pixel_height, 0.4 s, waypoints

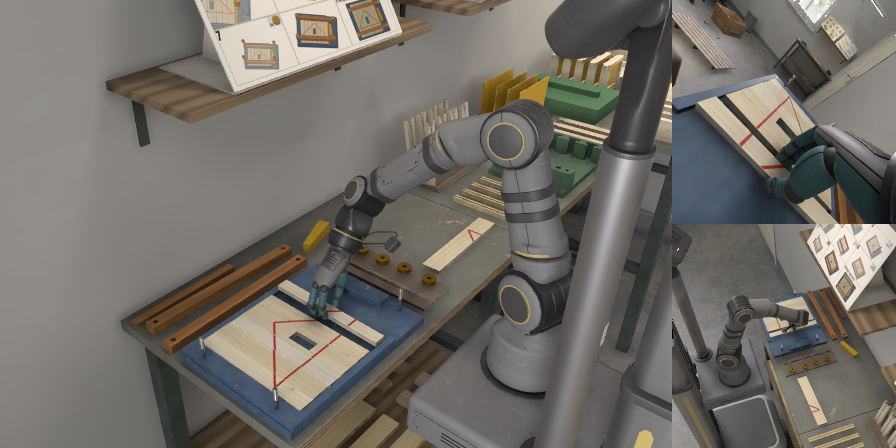R -18 767 935, -3 100 1, -66 -2 -75, 19, tips 12 24 105, 18 55 105, 4 56 105. Base. Camera 807, 0 53 85, 100 1 0

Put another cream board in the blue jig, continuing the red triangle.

R329311031498500499485t501515496i499492498m500495498 B500500500
